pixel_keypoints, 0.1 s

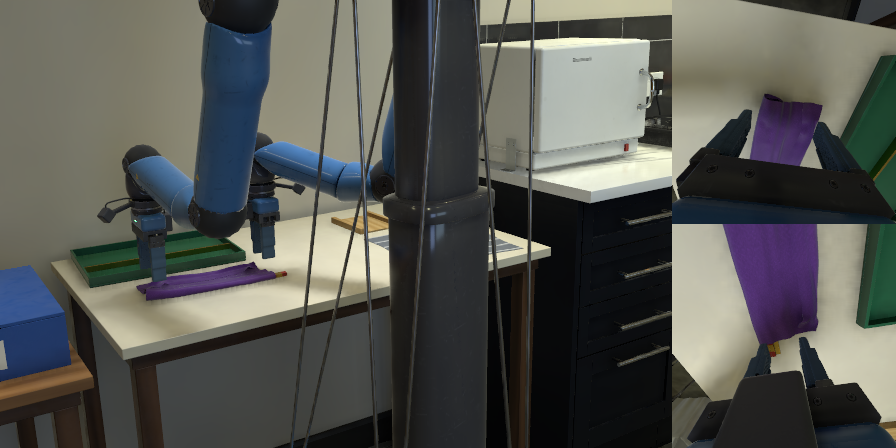R -159 58 1771, 4 97 25, -46 -20 87, 42. L -381 93 1668, 3 96 26, -46 -22 86, 86. Base. Camera 568, -4 -96 -26

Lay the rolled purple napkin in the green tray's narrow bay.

R435463495445547495433538495 L313490487311564487325585486 B500500500
